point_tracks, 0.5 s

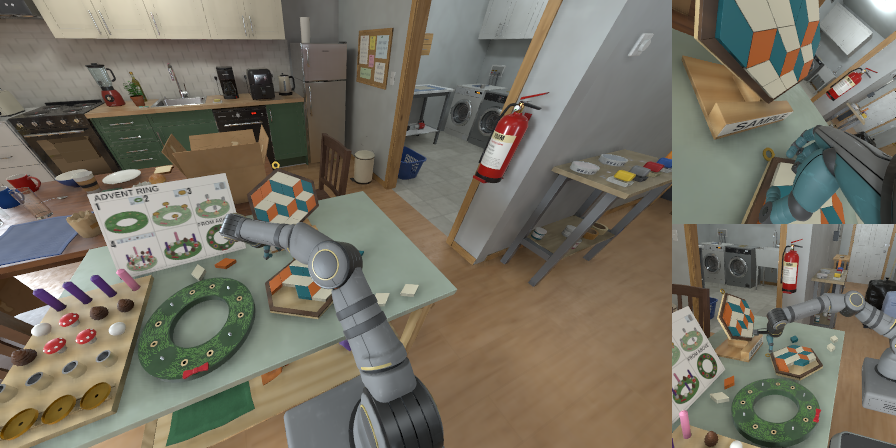R -200 100 776, 0 77 64, 71 -45 54, 27, tips 13 12 91, 13 67 92, 5 37 62. Base. Camera 1450, 0 -78 -63
0: (271.0, 225.6, 0.699)
1: (271.3, 255.5, 0.763)
2: (282.9, 248.5, 0.789)
3: (0.013, 0.012, 0.091)
4: (0.013, 0.067, 0.092)
5: (0.005, 0.037, 0.062)
base: (0.000, 0.000, 0.000)

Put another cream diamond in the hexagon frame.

0: (271.8, 221.9, 0.709)
1: (272.3, 252.0, 0.772)
2: (283.2, 244.7, 0.799)
